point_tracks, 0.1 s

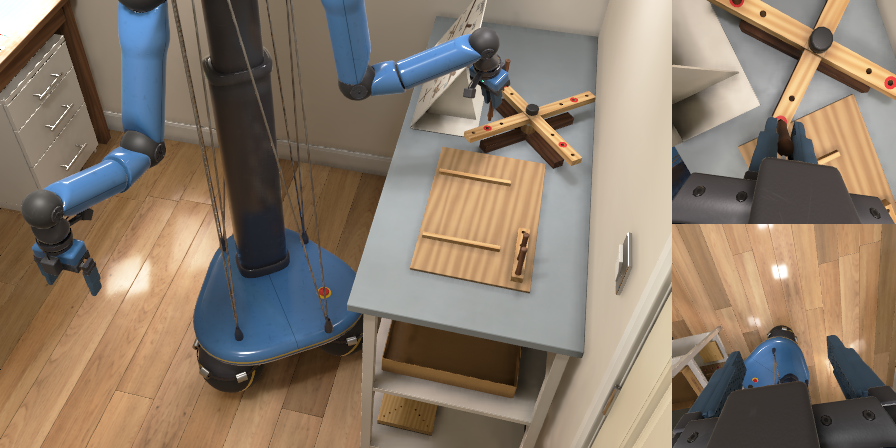R -557 124 1597, 1 68 73, -96 -21 21, 94. L 419 -331 2004, 27 47 84, 64 56 -53, 17. Base. Camera 2229, -1 -68 -73
0: (56.8, 244.0, 1.509)
1: (96.6, 287.3, 1.586)
2: (49.1, 275.3, 1.609)
10: (487.4, 69.9, 1.903)
11: (497.4, 102.2, 1.994)
12: (486.9, 95.6, 2.013)
base: (0.000, 0.000, 0.000)

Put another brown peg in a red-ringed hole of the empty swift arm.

0: (56.8, 243.9, 1.510)
1: (96.6, 287.2, 1.586)
2: (49.2, 275.2, 1.609)
10: (487.3, 70.8, 1.905)
11: (494.9, 101.5, 2.000)
12: (489.1, 97.9, 2.011)
